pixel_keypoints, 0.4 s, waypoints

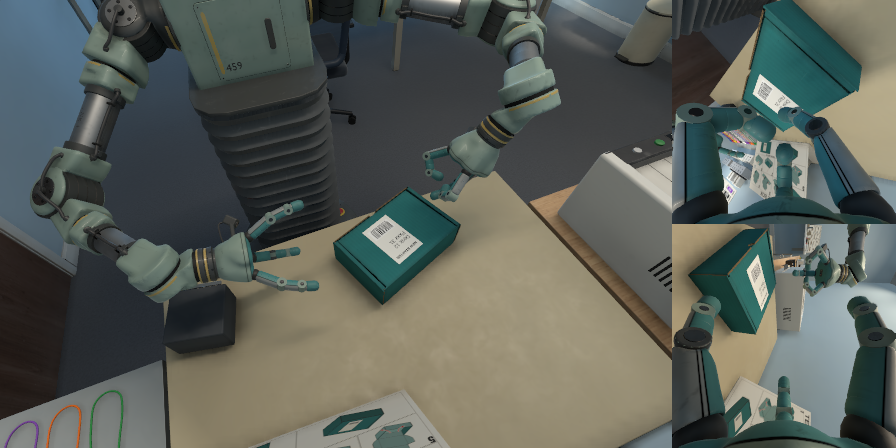R -67 44 618, 95 -16 29, 26 -17 -95, 142, tips 0 -82 147, 71 41 146, -71 41 146. L 210 -64 699, -45 61 65, 86 12 49, 9, tips 0 0 147, 16 -9 108, -17 -9 109. Base. Camera 704, -7 -58 -81

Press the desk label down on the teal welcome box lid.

R398552500t500500500i500500500m500500500 L644317565615393551607394539t500500500i500500500m500500500
